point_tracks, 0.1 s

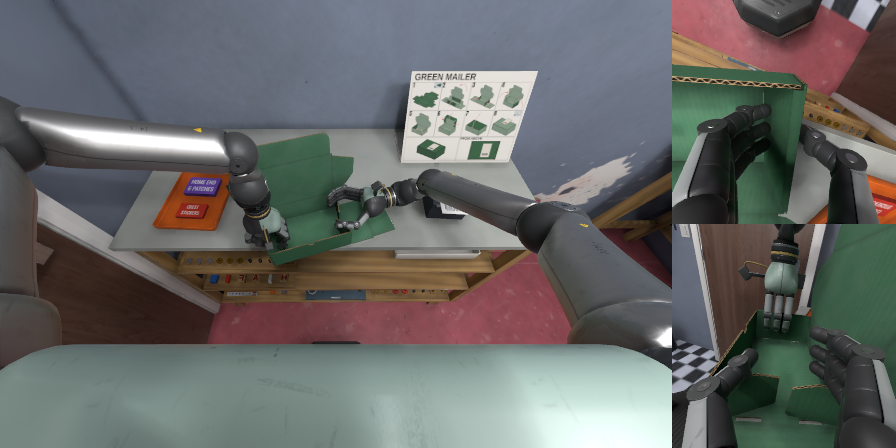R 0 -35 688, -96 27 -9, -29 -90 33, 59, tips 0 -39 145, 23 37 147, 0 37 147, -23 37 147. L -191 49 684, -4 55 83, -95 23 -20, 26, tips 0 21 144, 23 -23 146, 0 -23 146, -23 -23 146. Base. Head 0 57. Camera 1466, 0 -54 -84
0: (373.7, 200.2, 0.699)
1: (338.9, 223.2, 0.675)
2: (331.1, 199.2, 0.701)
3: (0.000, -0.039, 0.145)
4: (0.023, 0.037, 0.147)
5: (0.000, 0.037, 0.147)
6: (-0.023, 0.037, 0.147)
10: (260.0, 216.2, 0.584)
11: (261.1, 242.1, 0.679)
12: (277.2, 238.1, 0.688)
13: (0.000, 0.021, 0.144)
14: (0.023, -0.023, 0.146)
15: (0.000, -0.023, 0.146)
16: (-0.023, -0.023, 0.146)
base: (0.000, 0.000, 0.000)
head: (0.000, 0.994)

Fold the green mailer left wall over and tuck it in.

0: (373.7, 203.1, 0.707)
1: (339.4, 226.3, 0.681)
2: (331.4, 201.5, 0.708)
3: (0.000, -0.043, 0.145)
4: (0.023, 0.038, 0.147)
6: (-0.023, 0.036, 0.146)
10: (260.3, 217.4, 0.588)
11: (261.4, 242.6, 0.683)
12: (276.1, 239.1, 0.692)
13: (0.000, 0.020, 0.144)
14: (0.023, -0.020, 0.146)
15: (0.000, -0.021, 0.146)
16: (-0.023, -0.021, 0.146)
